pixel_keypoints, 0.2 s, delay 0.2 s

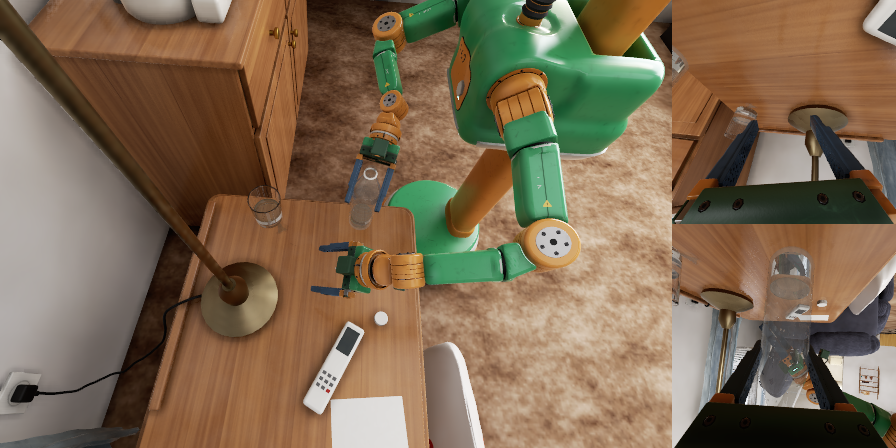R 60 -49 706, -31 95 -5, 95 30 -12, 57. L -32 96 684, -64 10 76, -18 94 -27, 77. Camera 1235, 4 -47 -88

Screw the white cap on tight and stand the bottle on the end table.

R552393500525465496556475500 L530588476508637493499574494
